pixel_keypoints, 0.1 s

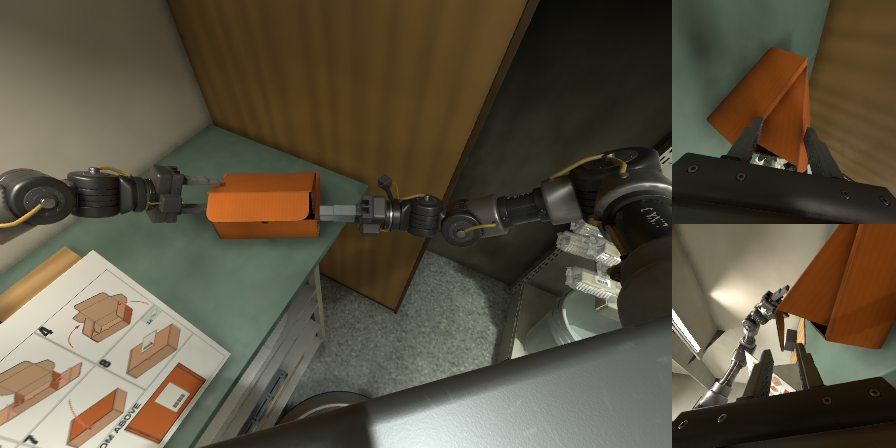R -22 -22 623, -100 -2 -1, -1 24 97, 30. L -288 -66 674, 67 -7 74, 37 -84 -41, 55. Base. Camera 1388, 0 -60 -80

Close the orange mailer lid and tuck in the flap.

R549478448489469458490480448 L316456503378433501372479505
